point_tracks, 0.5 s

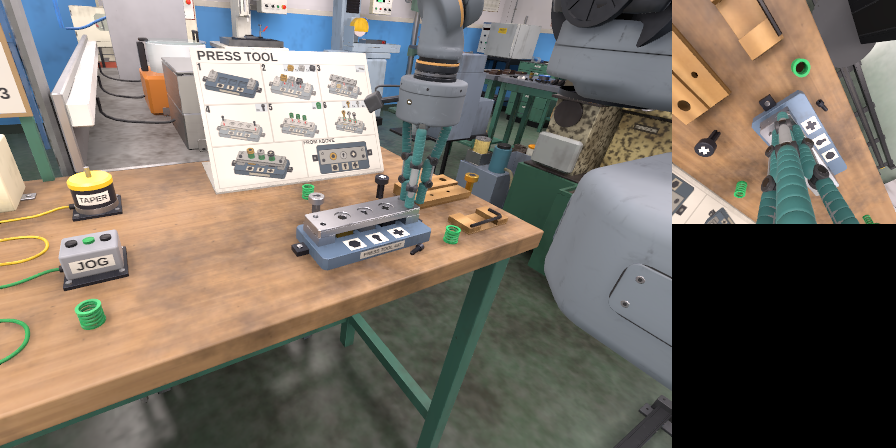R 136 -49 636, -7 86 50, 63 43 -65, 18. Camera 335, 7 -86 -50
0: (423.5, 129.3, 0.575)
1: (402.5, 191.8, 0.648)
2: (419.0, 199.9, 0.623)

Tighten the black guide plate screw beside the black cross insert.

0: (422.2, 129.5, 0.574)
1: (399.6, 196.8, 0.629)
2: (418.9, 195.2, 0.640)
